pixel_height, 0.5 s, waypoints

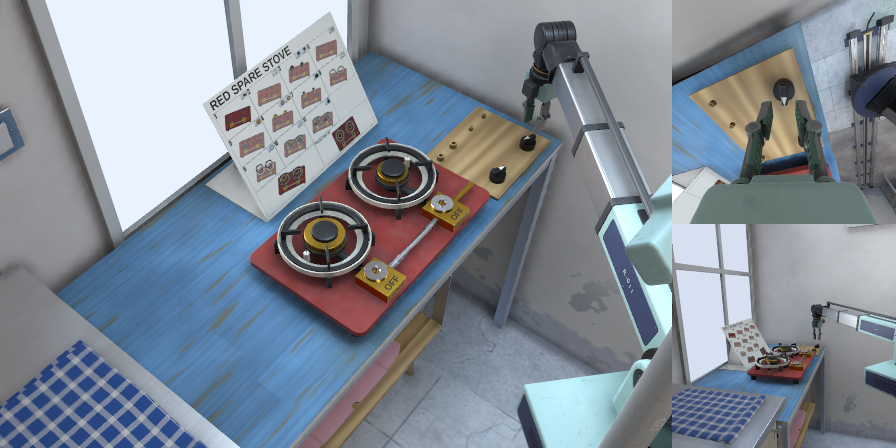R 461 1152 1327, 0 100 0, 51 0 -86, 30. Base. Camera 1241, 0 75 66, 100 0 0

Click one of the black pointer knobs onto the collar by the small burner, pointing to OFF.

R529135042500500500500 B500500500
